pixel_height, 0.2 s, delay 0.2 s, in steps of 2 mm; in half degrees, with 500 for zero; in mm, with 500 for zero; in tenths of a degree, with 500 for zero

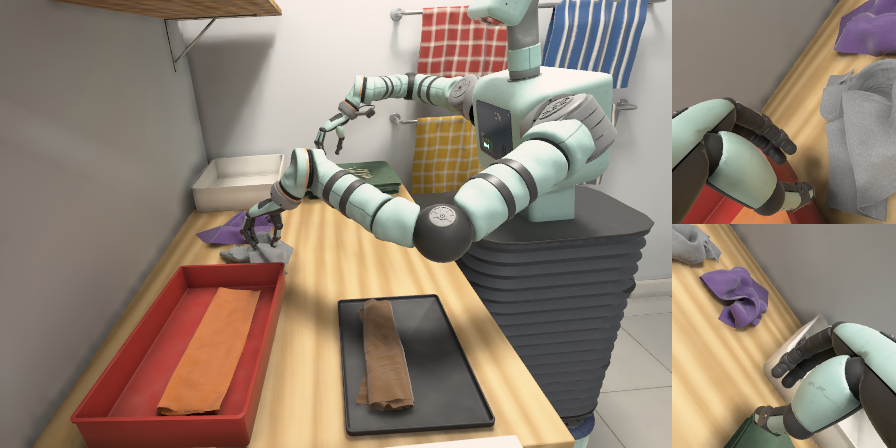R -31 303 1159, -9 100 0, -96 -8 -25, 28, tips 12 19 104, 18 60 105, 4 60 105. L -175 387 746, -9 100 0, 99 9 -15, 28, tips 12 -19 104, 17 -60 106, 4 -60 105. Base. Camera 1258, -2 43 90, 100 5 0

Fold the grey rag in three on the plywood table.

R330150478t500500500 L262257417500503494499t500500500i500501500m500500500 B500500500
